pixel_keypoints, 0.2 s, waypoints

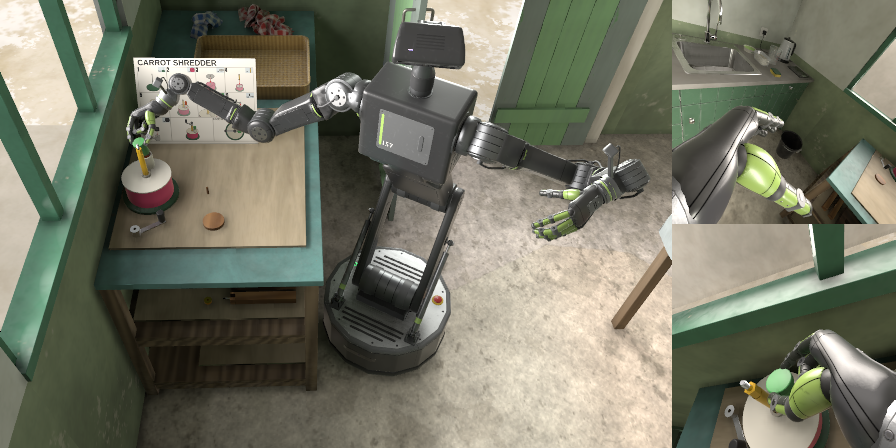R -623 -264 1972, -14 99 -5, -96 -12 24, 20, tips 15 23 124, 15 71 125, 7 45 62, -10 42 56, -22 42 51. L 497 -35 1510, -83 8 56, 34 -72 61, 96, tips 15 12 123, 21 -106 124, 4 -106 125, -13 -107 122, -28 -104 102. Base. Camera 1575, 3 -64 -77

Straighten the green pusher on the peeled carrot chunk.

R314319505308374502302373499t501513497i502486497m500500500r500500500l500500500 L754470500705453500699503500 B500500500
